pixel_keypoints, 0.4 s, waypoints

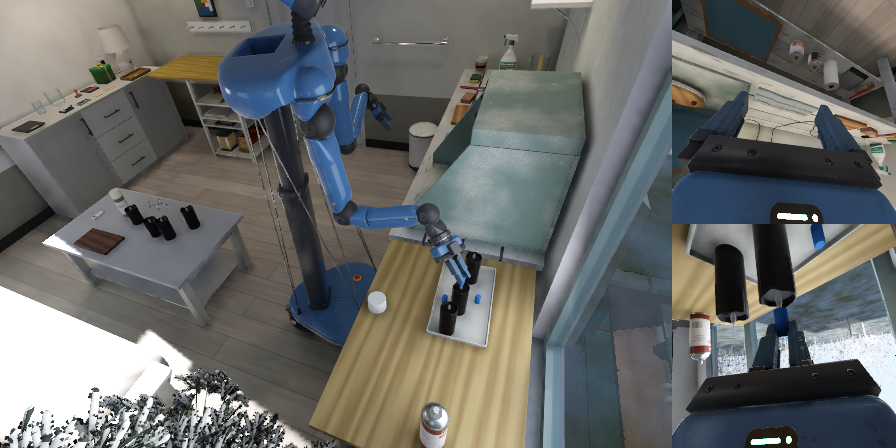R 401 166 1185, 47 88 -6, 84 -43 34, 17. L 278 -527 1968, 66 60 45, 11 -67 73, 94. Base. Camera 1993, -12 -74 -66

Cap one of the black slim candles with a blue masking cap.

R605534511621586513627579510 B500500500
